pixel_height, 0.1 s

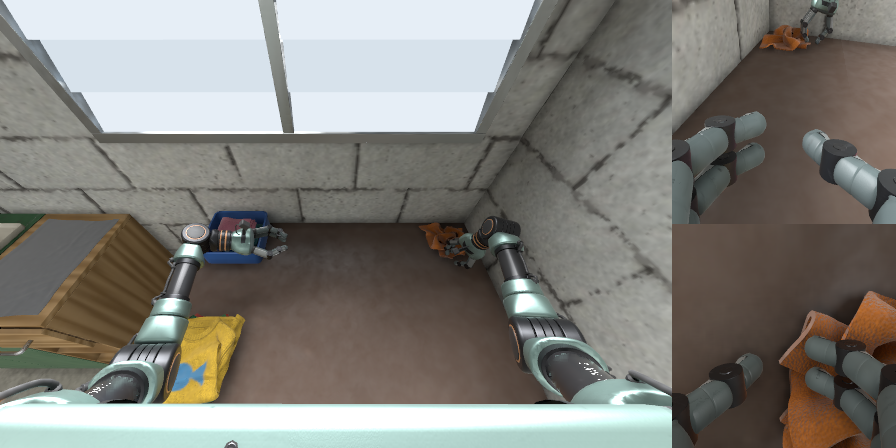R 444 727 445, -9 97 22, -37 -24 90, 28, tips 0 -23 146, 12 22 147, -12 22 147. L -172 587 412, 92 34 20, 21 0 -98, 24, tips 0 21 146, 12 -20 146, -12 -20 147. Base. Head 0 50. Camera 758, 0 77 64, 100 0 0

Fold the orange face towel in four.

R452256024500500500501t500499500i500499500m500499500 L281242170500500500499t500500500i500500500m500501499 B500500500 E500500
